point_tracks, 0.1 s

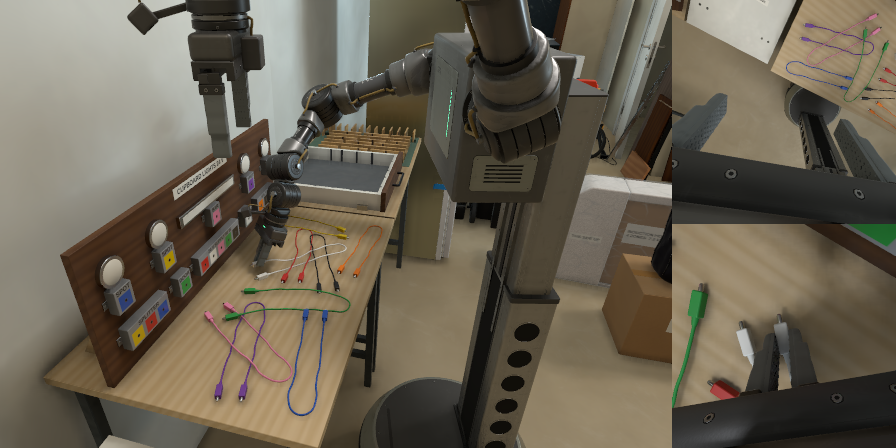R -222 105 1287, -37 89 26, -48 -42 77, 12. L -131 -118 565, 0 87 49, 2 -49 87, 110. Base. Camera 1572, 0 -87 -49
0: (272.4, 222.4, 1.256)
1: (260.4, 262.0, 1.275)
2: (256.6, 256.6, 1.299)
10: (220.5, 28.0, 0.507)
11: (242.8, 116.2, 0.622)
12: (219.8, 147.6, 0.509)
base: (0.000, 0.000, 0.000)

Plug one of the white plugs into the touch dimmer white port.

0: (276.9, 207.9, 1.243)
1: (264.0, 247.0, 1.267)
2: (261.5, 243.8, 1.282)
10: (220.9, 27.8, 0.507)
11: (243.1, 116.1, 0.622)
12: (220.2, 147.4, 0.509)
